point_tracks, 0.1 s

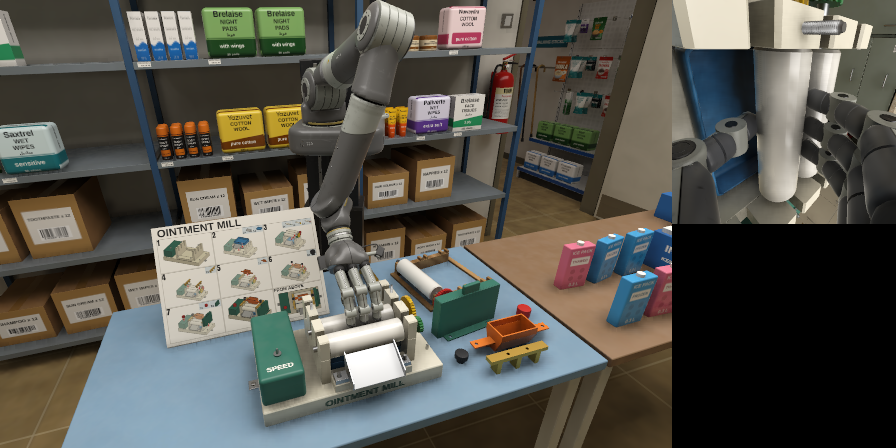R 53 207 829, 23 92 -32, 18 -36 -92, 42, tips 0 -37 175, 30 28 178, 0 28 178, -30 28 178. Base. Camera 664, -3 -90 -43
0: (345.7, 264.1, 0.867)
1: (355.5, 316.8, 0.857)
2: (362.0, 313.2, 0.801)
3: (0.000, -0.037, 0.175)
4: (0.030, 0.028, 0.178)
5: (0.000, 0.028, 0.178)
6: (-0.030, 0.028, 0.178)
base: (0.000, 0.000, 0.000)

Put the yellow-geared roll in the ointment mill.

0: (345.3, 263.8, 0.868)
1: (355.9, 316.1, 0.851)
2: (360.8, 313.4, 0.808)
3: (0.000, -0.006, 0.164)
4: (0.030, 0.012, 0.173)
5: (0.000, 0.011, 0.173)
6: (-0.030, 0.011, 0.173)
